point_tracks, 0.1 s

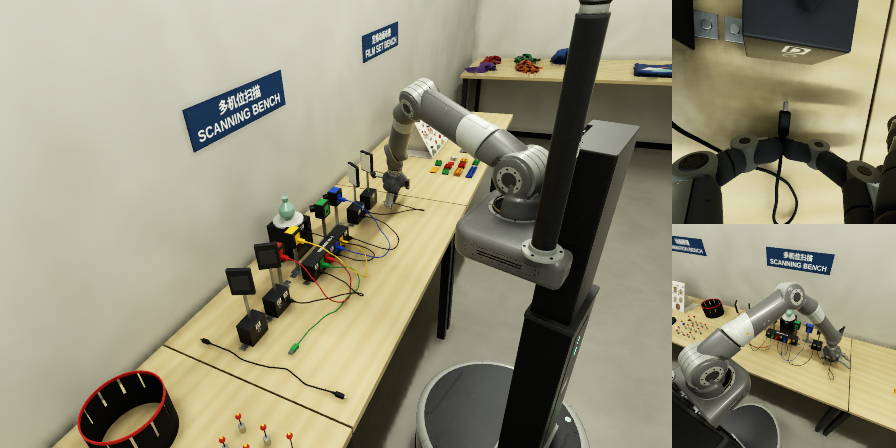R 250 -93 1867, 5 68 73, 41 -68 61, 0, tips 0 -14 158, 30 115 165, 0 8 160, -30 117 163. Base. Camera 956, -8 -85 -52
0: (393.1, 181.3, 1.780)
1: (391.0, 203.4, 1.861)
2: (392.5, 200.4, 1.873)
3: (0.000, -0.014, 0.158)
4: (0.030, 0.115, 0.165)
5: (0.000, 0.008, 0.160)
6: (-0.030, 0.117, 0.163)
base: (0.000, 0.000, 0.000)

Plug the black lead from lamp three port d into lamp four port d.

0: (390.7, 180.9, 1.784)
1: (388.4, 202.7, 1.866)
2: (389.9, 199.7, 1.878)
3: (0.000, -0.011, 0.157)
5: (0.000, 0.003, 0.157)
6: (-0.030, 0.113, 0.167)
